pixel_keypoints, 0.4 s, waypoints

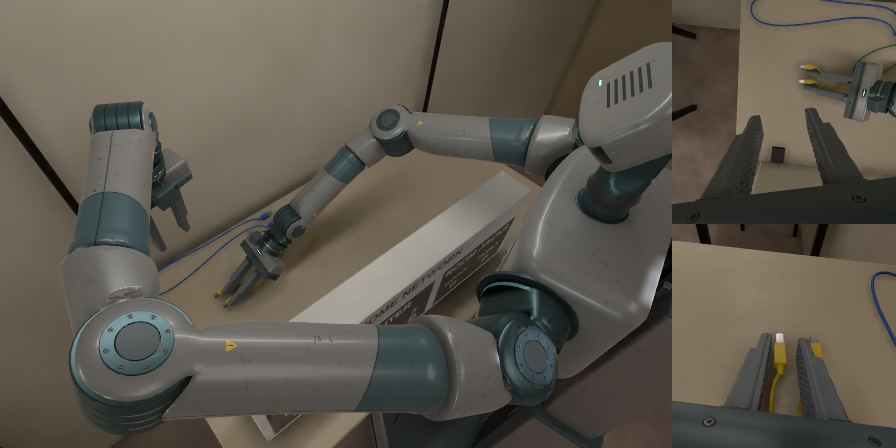R -277 188 1095, -64 75 19, -59 -63 51, 27. L -310 19 785, -8 58 81, 59 -63 50, 46. Base. Camera 997, 0 -63 -78

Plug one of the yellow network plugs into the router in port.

R421555509400617506390599505 L318453500 B500500500
